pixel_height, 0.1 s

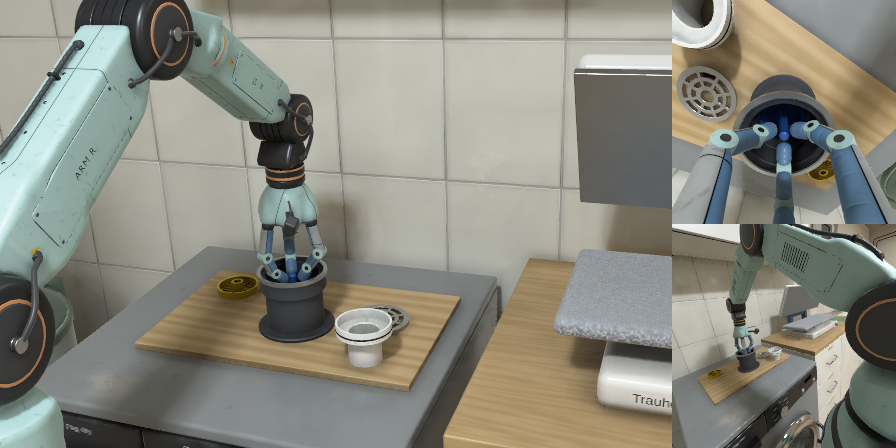R -107 574 1266, -2 100 1, -92 -2 39, 19, tips 0 -18 146, 15 9 146, -15 9 146. Base. Camera 681, -2 37 93, 100 7 0

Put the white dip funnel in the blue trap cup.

R291257130500500500510t500495500i504502500m496503500 B500500500
